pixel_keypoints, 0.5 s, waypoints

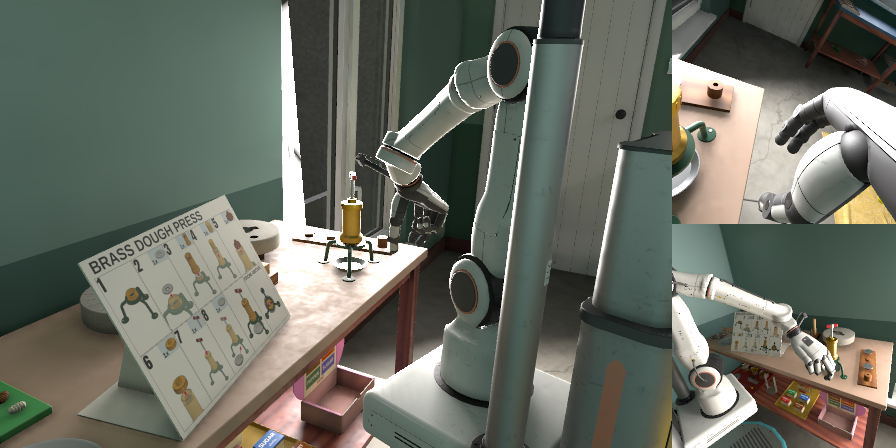R 176 44 1354, -14 90 41, 69 -20 69, 70, tips 21 21 177, 34 112 178, 9 112 178, -14 57 94, -30 55 85. Base. Camera 548, 2 -95 -30

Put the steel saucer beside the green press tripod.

done
